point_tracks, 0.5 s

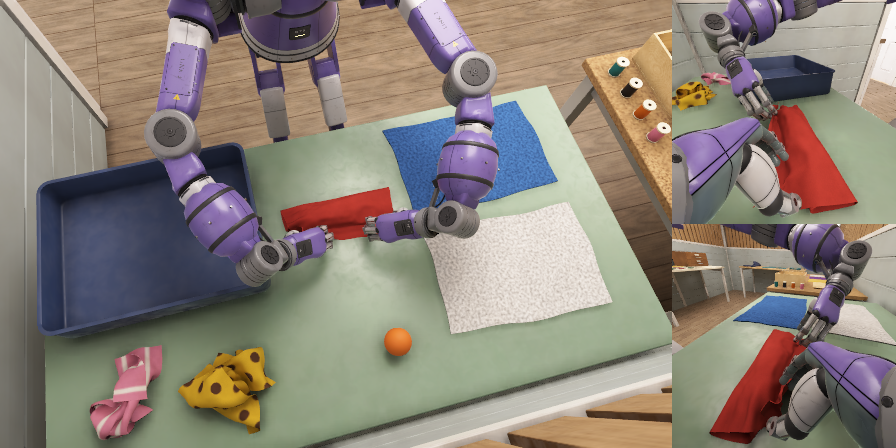R -71 22 1058, -13 -12 98, 98 -16 11, 47, tips 15 16 124, 21 78 125, 4 78 126, -13 78 122. L 115 -15 1079, -13 -12 98, 95 -29 9, 47, tips 15 -15 124, 21 -78 125, 4 -78 125, -12 -78 122. Base. Camera 1040, 1 -37 -93
0: (308.5, 240.5, 0.940)
1: (291.0, 234.7, 1.055)
2: (318.9, 230.2, 1.062)
3: (0.015, 0.016, 0.124)
4: (0.021, 0.078, 0.125)
5: (0.004, 0.078, 0.126)
6: (-0.013, 0.078, 0.122)
10: (395.7, 222.7, 0.961)
11: (395.7, 212.6, 1.082)
12: (369.4, 220.8, 1.076)
13: (0.015, -0.015, 0.124)
14: (0.021, -0.078, 0.125)
15: (0.004, -0.078, 0.125)
16: (-0.012, -0.078, 0.122)
base: (0.000, 0.000, 0.000)

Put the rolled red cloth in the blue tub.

0: (305.7, 236.9, 0.929)
1: (290.5, 240.5, 1.046)
2: (319.0, 236.9, 1.052)
10: (397.4, 217.3, 0.951)
11: (399.3, 216.9, 1.074)
12: (373.0, 225.9, 1.067)
13: (0.015, -0.016, 0.124)
